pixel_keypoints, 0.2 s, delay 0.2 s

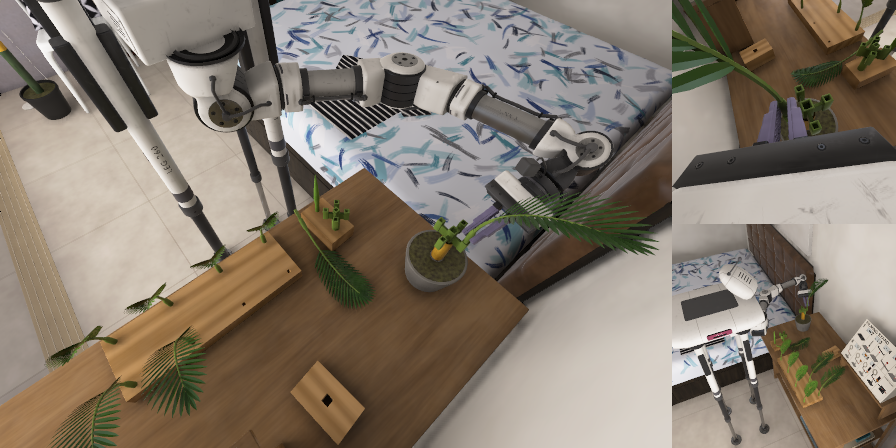R 265 20 595, -72 63 30, -47 -76 46, 11. Base. Camera 754, 2 -52 -85

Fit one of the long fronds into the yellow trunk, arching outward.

R687458514636523518629512509 B500500500
